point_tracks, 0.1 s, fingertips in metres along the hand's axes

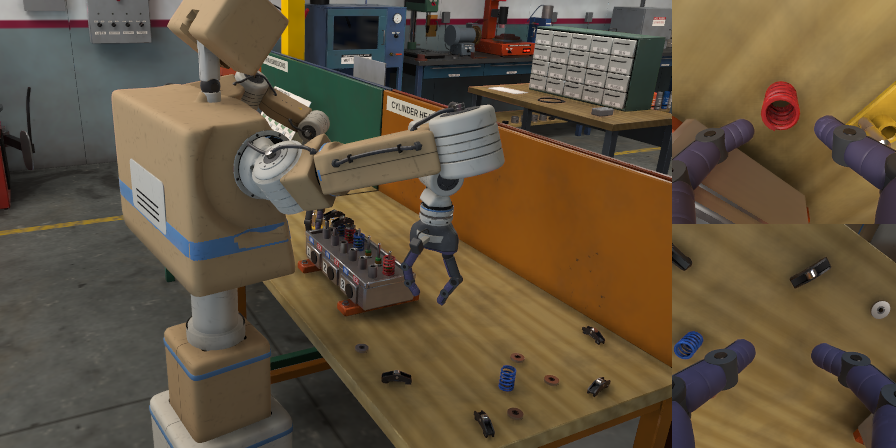R 175 130 1178, -3 93 37, -82 -24 52, 37, tips 0 -27 146, 0 26 146. L -62 16 1805, -2 93 37, 33 -34 88, 39, tips 0 28 146, 0 -28 147. Base. Camera 750, 3 -93 -37
0: (433.1, 233.2, 1.133)
1: (440.9, 296.2, 1.163)
2: (414.1, 287.3, 1.193)
3 thumb: (0.000, -0.027, 0.146)
4 index: (0.000, 0.026, 0.146)
10: (313.9, 189.3, 1.761)
11: (317.1, 225.0, 1.831)
12: (309.6, 232.2, 1.779)
13 thumb: (0.000, 0.028, 0.146)
14 index: (0.000, -0.028, 0.147)
base: (0.000, 0.000, 0.000)

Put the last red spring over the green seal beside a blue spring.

0: (433.0, 233.1, 1.133)
1: (440.7, 296.0, 1.163)
2: (414.1, 287.2, 1.193)
4 index: (0.000, 0.025, 0.146)
10: (313.6, 190.8, 1.761)
11: (316.9, 226.5, 1.832)
12: (309.4, 233.7, 1.780)
